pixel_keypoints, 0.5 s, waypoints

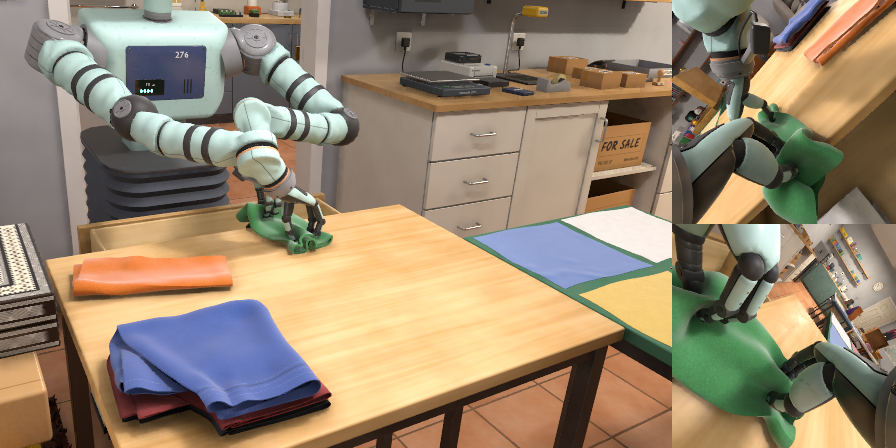R -70 23 1260, -1 95 30, 83 -16 54, 22, tips 13 25 103, 17 59 105, 3 60 105. L -148 -29 1342, -6 93 37, -54 -34 77, 8, tips 13 -31 104, 17 -51 105, 4 -51 105. Base. Camera 1311, 6 -93 -37

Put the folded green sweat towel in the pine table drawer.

R462430500459519504468516495t502521493i499483495m501489498 L430396500427476498431480503t503480491i500516494m500506497 B500500500
